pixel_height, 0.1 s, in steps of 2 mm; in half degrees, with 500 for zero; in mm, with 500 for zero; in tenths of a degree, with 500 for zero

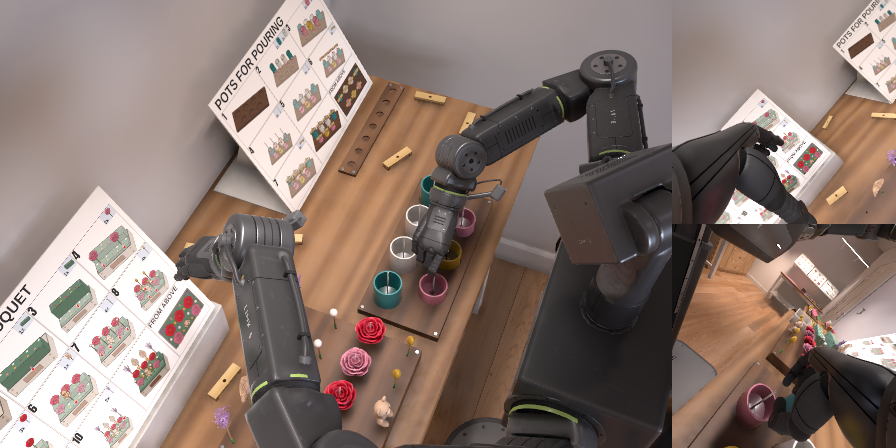R 136 1104 711, -6 99 -13, -41 -14 -90, 8, tips 14 26 91, 14 57 95, 5 36 62, -8 34 55, -18 33 50. L -191 861 538, 0 100 0, 83 0 -56, 81, tips 13 10 103, 18 -89 104, 3 -90 105, -11 -90 102, -24 -88 86. Base. Camera 1993, -3 81 59, 100 4 0

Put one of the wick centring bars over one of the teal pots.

R436265445500500500498t500500500i501496497m500500499r500500500l500500499 L223279566 B500500500
